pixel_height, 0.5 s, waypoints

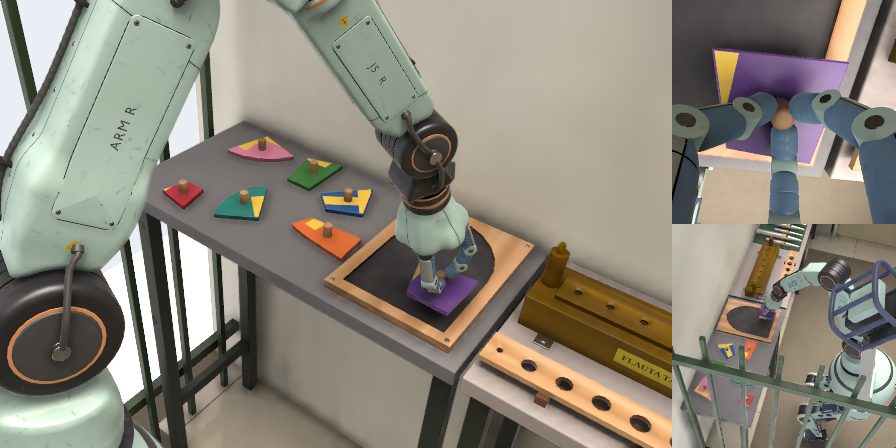R 182 607 712, 28 95 17, 63 -5 -78, 10, tips 0 -13 146, 11 6 146, -11 7 146. Base. Camera 678, 3 60 80, 100 -6 0

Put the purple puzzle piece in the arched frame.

R437274064501496503490t500512494i485491490m514491491
